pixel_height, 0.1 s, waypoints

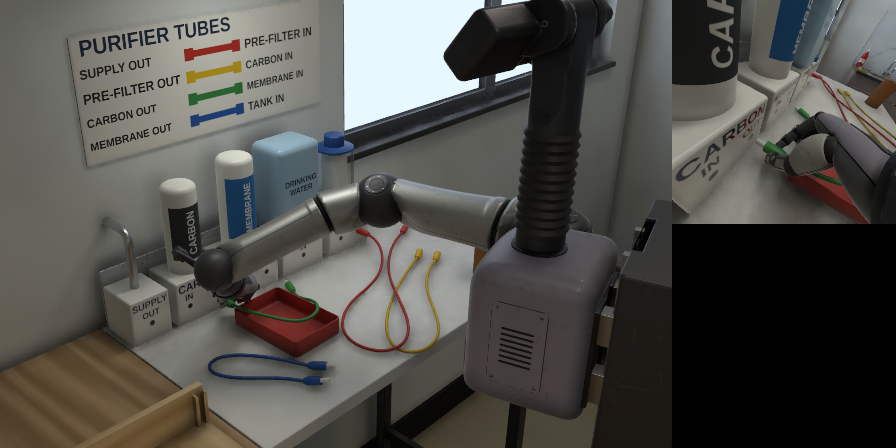R -208 730 1235, -36 86 35, 67 -2 74, 3, tips 15 29 105, 13 51 105, 6 38 53, -9 37 47. Base. Camera 767, 0 42 91, 100 1 0

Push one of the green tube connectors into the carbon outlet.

R227300039500501500498t502511496i502490497m500500500r500499500 B500500500
